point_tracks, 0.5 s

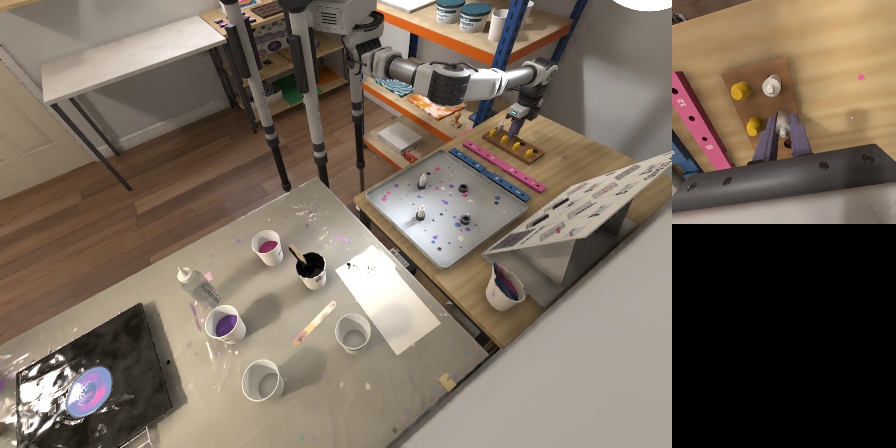R 644 -332 1105, 9 59 80, 82 -50 28, 17. Base. Camera 774, -9 -60 -79
0: (526.2, 101.4, 1.009)
1: (509.2, 133.7, 1.100)
2: (515.9, 129.5, 1.110)
base: (0.000, 0.000, 0.000)

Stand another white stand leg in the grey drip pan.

0: (530.8, 90.6, 0.966)
1: (514.4, 124.2, 1.059)
2: (518.1, 121.8, 1.064)
